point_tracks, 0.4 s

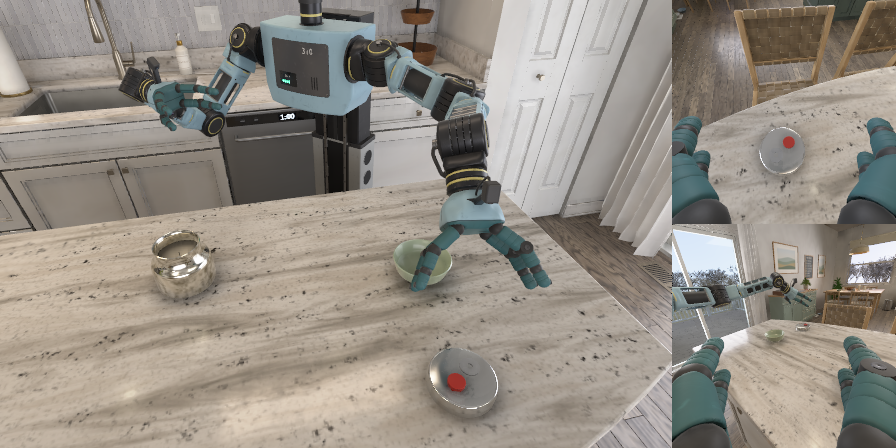R -330 -267 904, 81 40 -43, -59 54 -61, 112, tips 19 -66 131, 19 66 131, -19 66 131, -19 -66 131. L 195 87 538, 2 97 -23, -100 2 0, 112, tips 19 82 121, 19 -82 121, -19 -82 121, -19 82 121. Camera 592, -2 -80 -60
0: (160.1, 94.4, 0.956)
1: (214.2, 97.8, 0.944)
2: (168.1, 118.2, 0.864)
3: (0.019, -0.066, 0.131)
4: (0.019, 0.066, 0.131)
5: (-0.019, 0.066, 0.131)
6: (-0.019, -0.066, 0.131)
10: (468.2, 202.4, 0.566)
11: (428.9, 287.3, 0.538)
12: (524.6, 285.3, 0.538)
13: (0.019, 0.082, 0.121)
14: (0.019, -0.082, 0.121)
15: (-0.019, -0.082, 0.121)
16: (-0.019, 0.082, 0.121)

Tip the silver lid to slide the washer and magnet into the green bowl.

0: (165.2, 113.8, 0.985)
1: (217.8, 117.4, 0.973)
2: (173.5, 138.8, 0.893)
10: (462.4, 228.7, 0.595)
11: (424.9, 310.6, 0.567)
12: (515.7, 308.7, 0.568)
13: (0.019, 0.082, 0.120)
14: (0.019, -0.083, 0.121)
15: (-0.019, -0.083, 0.121)
16: (-0.019, 0.083, 0.121)
